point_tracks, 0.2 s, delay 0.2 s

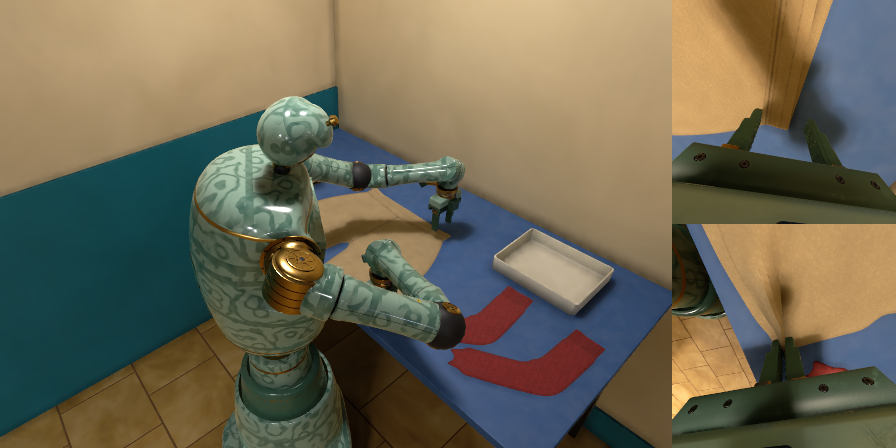R 126 244 1265, 2 79 61, 77 -40 49, 6. L 360 -3 1517, 2 80 61, 77 -40 50, 60. Base. Camera 1778, -4 -80 -61
0: (381.0, 278.6, 1.192)
1: (376.1, 311.3, 1.258)
2: (382.7, 306.7, 1.271)
10: (445.2, 192.7, 1.444)
11: (448.3, 217.5, 1.537)
12: (433.0, 226.9, 1.497)
base: (0.000, 0.000, 0.000)

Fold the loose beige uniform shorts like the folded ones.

0: (381.7, 279.2, 1.193)
1: (376.7, 311.7, 1.260)
2: (383.4, 307.1, 1.273)
10: (445.3, 192.7, 1.444)
11: (448.3, 217.6, 1.536)
12: (433.1, 226.9, 1.497)
